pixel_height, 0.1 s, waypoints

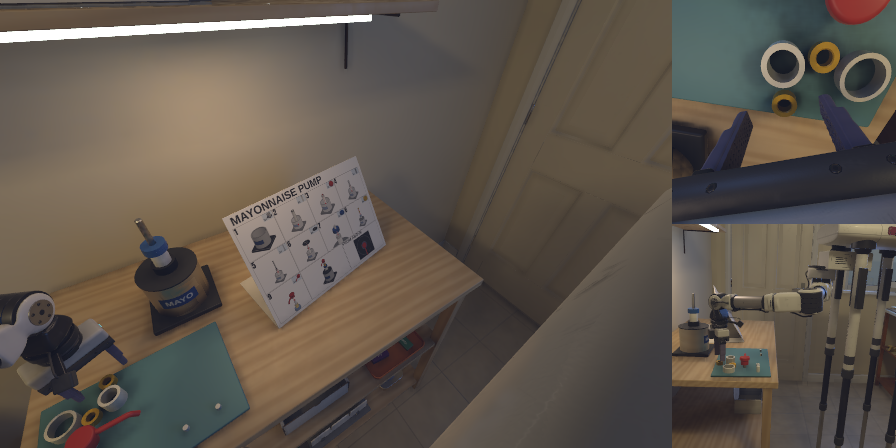R -473 590 222, 0 100 0, -53 0 -85, 70. Base. Camera 638, 0 65 76, 100 0 0

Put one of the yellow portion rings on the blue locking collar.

R103378033500501500476 B500500500
